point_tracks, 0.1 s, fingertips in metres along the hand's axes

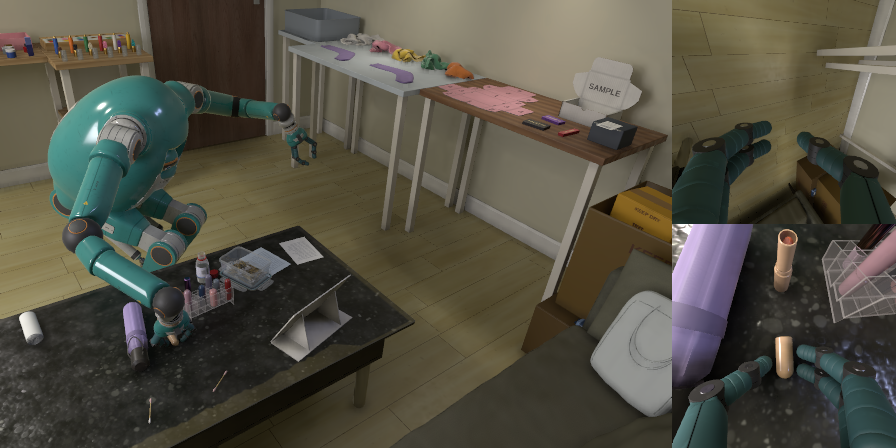R -445 314 1386, -21 55 81, 80 -38 47, 26, tips 0 -22 145, 12 22 146, -12 21 146. L -112 -275 2126, 43 71 56, 77 -61 17, 27, tips 0 23 145, 12 -21 146, -12 -21 146. Base. Camera 1438, 6 -86 -51
0: (170.4, 320.3, 1.289)
1: (164.5, 341.9, 1.375)
2: (180.5, 333.7, 1.397)
3 thumb: (0.000, -0.022, 0.145)
4 index: (0.012, 0.022, 0.146)
5 middle: (-0.012, 0.021, 0.146)
10: (294.7, 134.7, 2.058)
11: (312.8, 154.3, 2.130)
12: (304.0, 160.9, 2.122)
13 thumb: (0.000, 0.023, 0.145)
14 index: (0.012, -0.021, 0.146)
15 middle: (-0.012, -0.021, 0.146)
base: (0.000, 0.000, 0.000)

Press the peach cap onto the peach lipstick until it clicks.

0: (170.5, 321.1, 1.291)
1: (165.4, 342.3, 1.378)
2: (180.4, 334.5, 1.398)
3 thumb: (0.000, -0.020, 0.146)
4 index: (0.012, 0.019, 0.146)
5 middle: (-0.012, 0.018, 0.146)
10: (294.8, 134.7, 2.058)
11: (312.9, 154.3, 2.129)
12: (303.9, 161.0, 2.121)
13 thumb: (0.000, 0.024, 0.145)
14 index: (0.012, -0.022, 0.146)
15 middle: (-0.012, -0.022, 0.146)
